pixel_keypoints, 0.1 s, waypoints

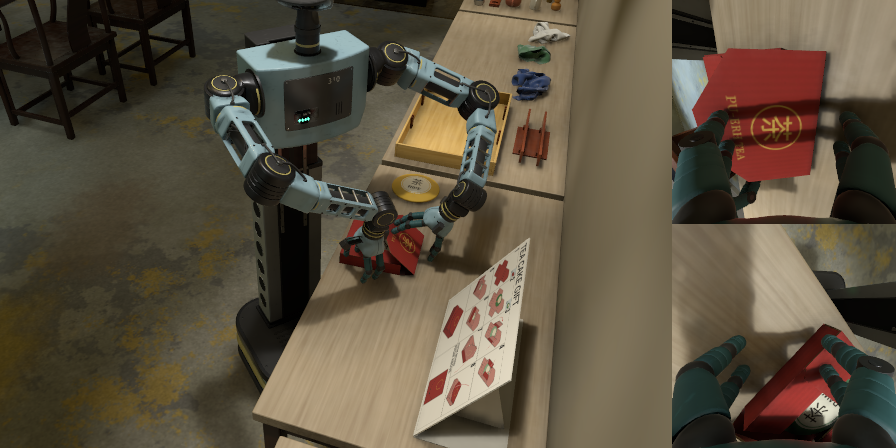R 67 108 1646, -20 65 73, -47 -72 52, 78, tips 19 -47 131, 19 47 131, -19 49 131, -19 -47 131. L 220 45 1700, -55 54 64, 79 59 19, 112, tips 19 66 131, 19 -66 131, -19 -66 131, -19 66 131. Base. Camera 1157, 2 -78 -63

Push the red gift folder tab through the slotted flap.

R534518503532579502516543501t500500500m500480501r500500500 L601491504588544505554501502t500500500i500500499m500499499r500500500 B500500500
